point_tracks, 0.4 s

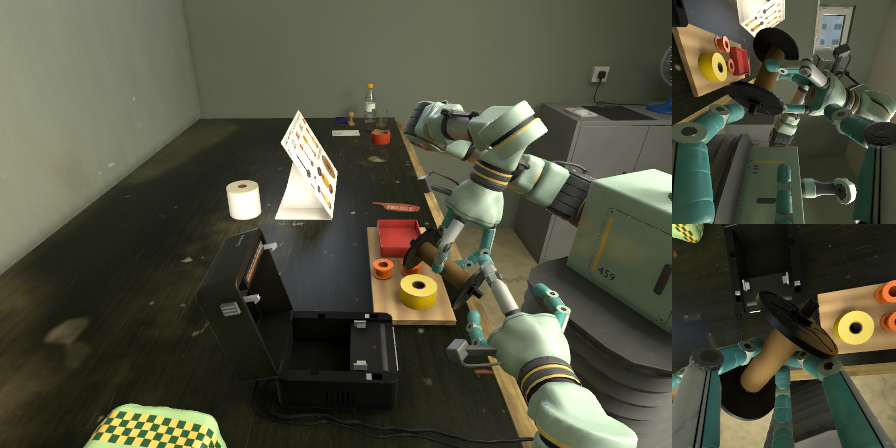R 195 64 712, -31 86 40, 61 -15 78, 24, tips 0 -35 147, 4 8 146, -15 7 144. L 241 99 594, 3 -48 88, -52 -76 -40, 100, tips 0 58 146, 50 -29 146, -50 -29 147. Base. Camera 1456, -1 -88 -48
0: (476.7, 198.9, 0.663)
1: (440.8, 262.1, 0.694)
2: (450.9, 256.7, 0.729)
3: (0.000, -0.035, 0.147)
4: (0.004, 0.008, 0.146)
5: (-0.015, 0.007, 0.144)
10: (532.0, 353.3, 0.489)
11: (484.4, 261.4, 0.570)
12: (513.4, 317.8, 0.618)
13: (0.000, 0.058, 0.146)
14: (0.050, -0.029, 0.146)
15: (-0.050, -0.029, 0.147)
base: (0.000, 0.000, 0.000)

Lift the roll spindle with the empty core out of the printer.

0: (518.0, 190.2, 0.653)
1: (467.9, 245.2, 0.697)
2: (480.3, 249.6, 0.708)
3: (0.000, -0.018, 0.142)
4: (0.000, -0.008, 0.140)
5: (-0.015, 0.003, 0.143)
10: (532.0, 353.3, 0.489)
11: (484.4, 261.3, 0.570)
12: (513.3, 317.8, 0.618)
13: (0.000, 0.057, 0.147)
15: (-0.050, -0.029, 0.146)
